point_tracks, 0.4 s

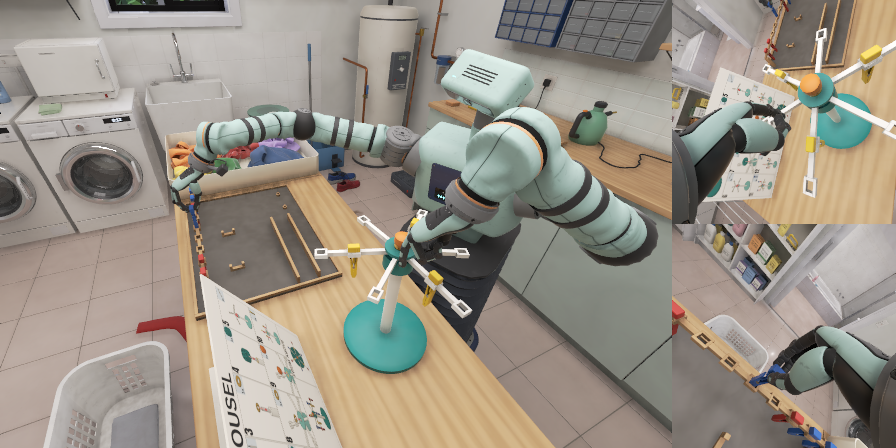R -393 -45 862, -2 80 60, -91 23 -34, 7, tips 13 29 104, 17 49 105, 3 49 106. L 154 64 487, 28 80 53, 94 -12 -32, 0, tips 28 -65 79, 24 -92 102, 4 -34 54. Base. Camera 647, 2 -80 -60
0: (177.9, 166.1, 0.790)
1: (195.3, 205.4, 0.867)
2: (184.5, 207.5, 0.857)
3: (0.013, 0.029, 0.104)
4: (0.017, 0.049, 0.105)
5: (0.003, 0.049, 0.106)
10: (425.6, 198.6, 0.424)
11: (442.8, 264.0, 0.484)
12: (429.1, 265.0, 0.491)
13: (0.028, -0.065, 0.079)
14: (0.024, -0.092, 0.102)
15: (0.004, -0.034, 0.054)
base: (0.000, 0.000, 0.000)

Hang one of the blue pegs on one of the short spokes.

0: (175.5, 131.0, 0.723)
1: (192.2, 177.2, 0.798)
2: (183.6, 178.5, 0.791)
3: (0.014, 0.039, 0.101)
4: (0.017, 0.043, 0.102)
5: (0.003, 0.045, 0.104)
10: (425.8, 198.7, 0.424)
11: (442.8, 264.1, 0.484)
12: (429.2, 265.1, 0.491)
13: (0.028, -0.065, 0.080)
15: (0.004, -0.033, 0.055)
